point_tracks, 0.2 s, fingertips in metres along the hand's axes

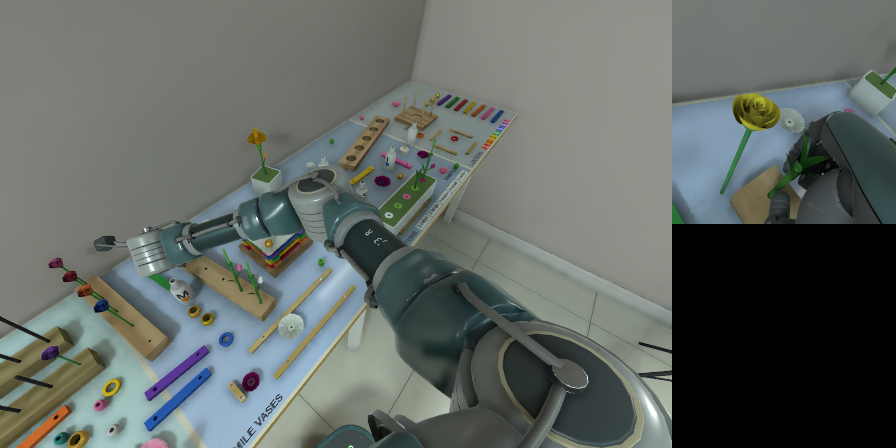R -377 76 706, -22 57 79, 2 -81 59, 8, tips 17 30 106, 18 64 108, 7 44 74, -10 40 66, -21 39 60. Base. Head -34 49. Camera 629, 0 -66 -75
0: (176.5, 226.0, 0.612)
1: (185.8, 257.4, 0.698)
2: (189.4, 247.8, 0.715)
3 thumb: (0.017, 0.030, 0.106)
4 index: (0.018, 0.064, 0.108)
5 middle: (0.007, 0.044, 0.074)
6 ring: (-0.010, 0.040, 0.066)
7 little: (-0.021, 0.039, 0.060)
base: (0.000, 0.000, 0.000)
head: (-0.600, 0.848)

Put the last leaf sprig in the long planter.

0: (175.5, 225.8, 0.611)
1: (184.9, 257.2, 0.698)
2: (188.5, 247.6, 0.714)
5 middle: (0.007, 0.044, 0.073)
6 ring: (-0.010, 0.040, 0.065)
